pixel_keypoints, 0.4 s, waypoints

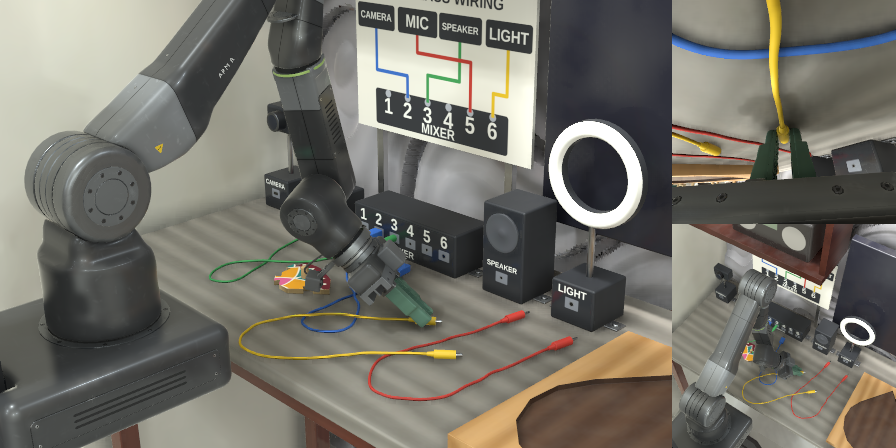R 126 132 1472, 72 68 12, 19 -36 91, 12. Base. Camera 679, -3 -93 -36

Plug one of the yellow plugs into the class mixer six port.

R525539498583628502585618495 B500500500
